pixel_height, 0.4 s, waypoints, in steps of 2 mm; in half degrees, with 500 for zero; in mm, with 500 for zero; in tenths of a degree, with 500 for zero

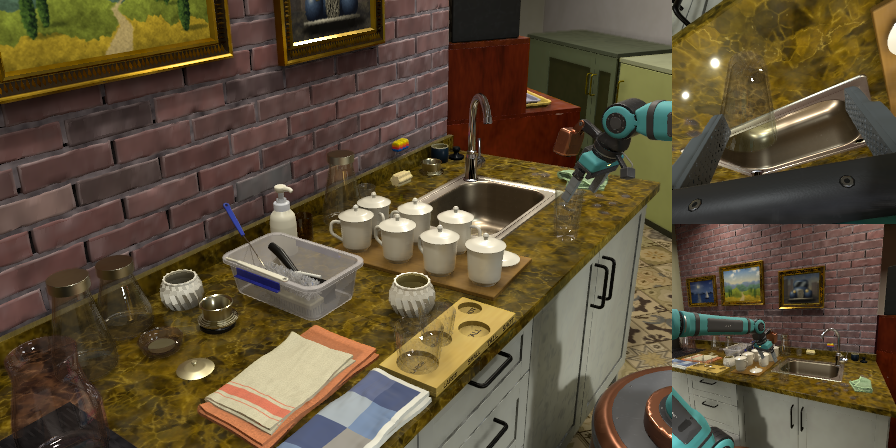R 584 593 1575, -26 90 35, -82 -1 -57, 98. Base. Camera 1549, -2 38 92, 100 5 0

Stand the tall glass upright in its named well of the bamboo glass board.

R587185476501509499500 B500500500
